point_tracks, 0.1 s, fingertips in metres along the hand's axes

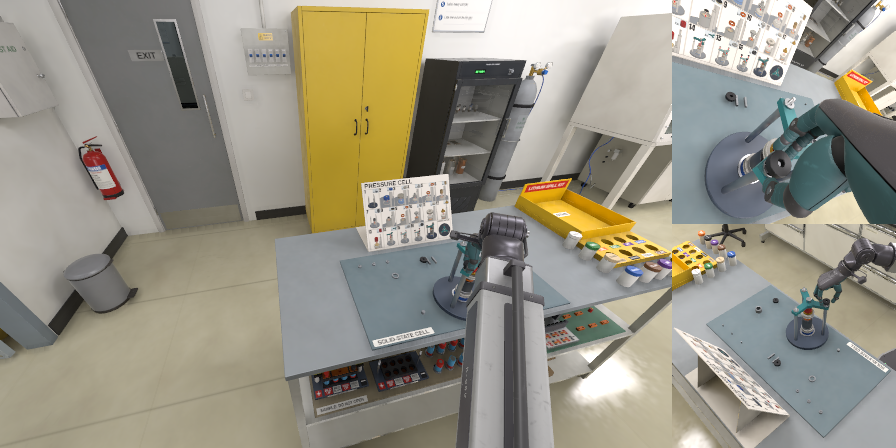R 393 116 766, 0 82 57, 41 -52 75, 31, tips 15 23 122, 24 69 123, 6 68 123, -8 28 65, -17 30 56. Base. Camera 757, 0 -82 -57
0: (481.5, 229.5, 0.698)
1: (468.2, 268.1, 0.747)
2: (468.7, 257.2, 0.785)
3 thumb: (0.015, 0.023, 0.122)
4 index: (0.024, 0.069, 0.123)
5 middle: (0.006, 0.068, 0.123)
6 ring: (-0.008, 0.028, 0.065)
7 little: (-0.017, 0.030, 0.056)
base: (0.000, 0.000, 0.000)

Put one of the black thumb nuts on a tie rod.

0: (481.3, 229.6, 0.699)
1: (468.0, 269.4, 0.744)
2: (468.6, 256.0, 0.790)
3 thumb: (0.015, 0.019, 0.122)
4 index: (0.023, 0.076, 0.123)
5 middle: (0.006, 0.078, 0.123)
6 ring: (-0.009, 0.029, 0.070)
7 little: (-0.018, 0.031, 0.064)
